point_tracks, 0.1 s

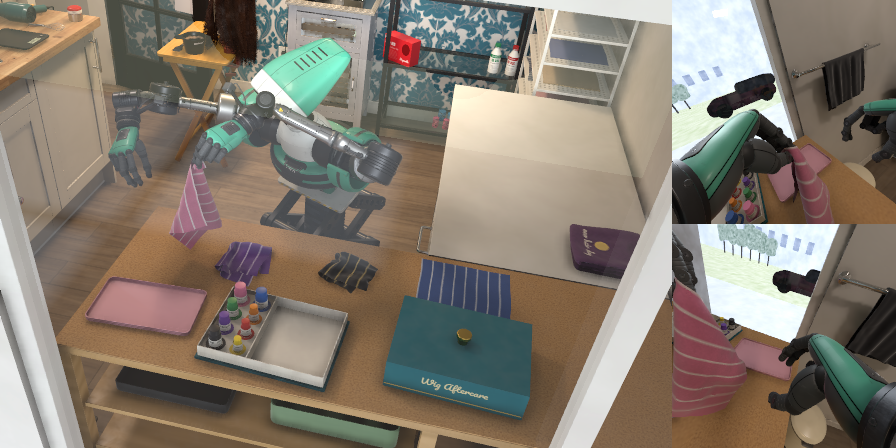R -511 -123 1725, 31 90 31, -20 38 -90, 51, tips 15 14 124, 24 79 126, 6 79 125, -10 40 66, -22 39 59. L -345 -158 1641, -59 72 36, 37 -15 92, 0, tips 15 -39 125, 25 -47 125, 5 -50 126, -10 -43 56, -22 -42 51. Base. Camera 1993, 7 -80 -59
0: (123.0, 133.7, 1.687)
1: (147.7, 172.3, 1.757)
2: (135.2, 180.8, 1.693)
3: (0.015, 0.014, 0.124)
4: (0.024, 0.079, 0.126)
5: (0.006, 0.079, 0.125)
6: (-0.010, 0.040, 0.066)
7: (-0.022, 0.039, 0.059)
10: (223.2, 123.3, 1.599)
11: (200.1, 160.1, 1.651)
12: (195.6, 160.6, 1.632)
13: (0.015, -0.039, 0.125)
14: (0.025, -0.047, 0.125)
15: (0.005, -0.050, 0.126)
16: (-0.010, -0.043, 0.056)
17: (-0.022, -0.042, 0.051)
base: (0.000, 0.000, 0.000)

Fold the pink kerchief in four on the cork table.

0: (119.5, 137.3, 1.693)
1: (146.9, 174.3, 1.762)
2: (134.4, 183.4, 1.698)
6: (-0.010, 0.040, 0.065)
10: (222.7, 121.2, 1.596)
11: (199.4, 158.3, 1.647)
12: (194.9, 158.7, 1.629)
13: (0.016, -0.057, 0.119)
14: (0.022, -0.040, 0.122)
15: (0.005, -0.040, 0.121)
17: (-0.021, -0.041, 0.051)
base: (0.000, 0.000, 0.001)
